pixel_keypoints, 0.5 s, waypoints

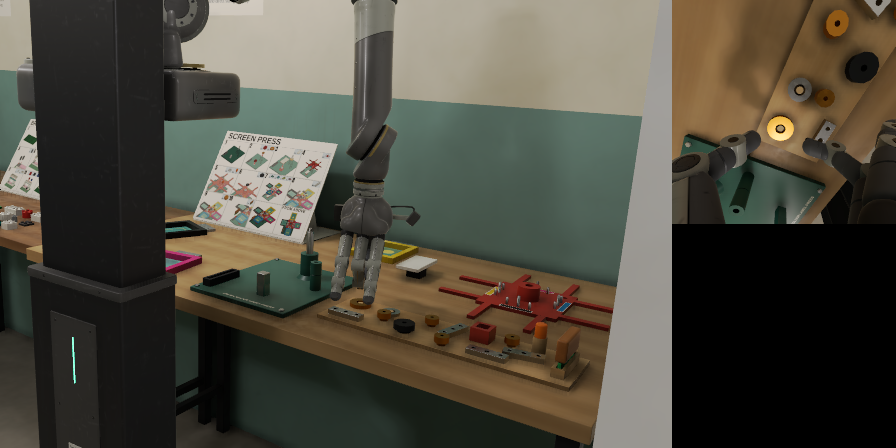R 54 115 1322, -5 97 22, -21 21 -96, 52, tips 0 -42 168, 30 123 159, 0 33 161, -30 123 159. Base. Camera 1267, 5 -97 -22

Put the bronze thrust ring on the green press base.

R527509504526588502523604506t500507489i500501499m500500499r500502498 B500500500
